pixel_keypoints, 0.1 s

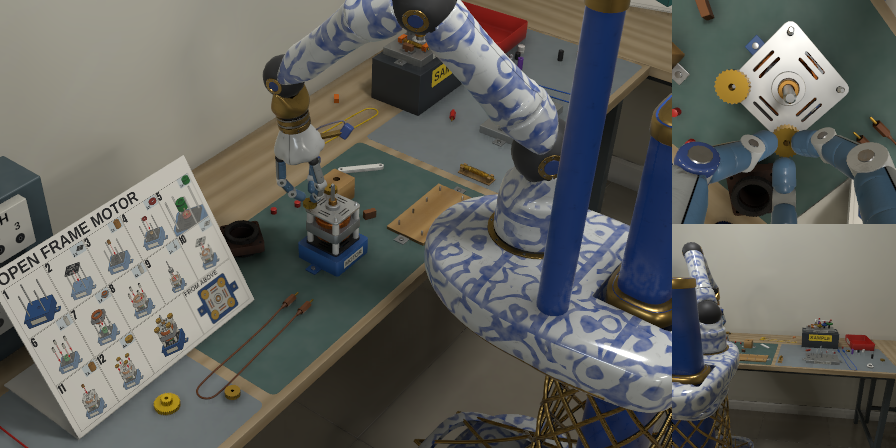R -51 -60 1876, 15 77 62, -35 62 -70, 13, tips 0 -14 147, 13 8 146, -13 8 147. Base. Camera 1257, 0 -79 -61

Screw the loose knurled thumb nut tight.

R461375501471447501473460502t500500500i500500500m500499500
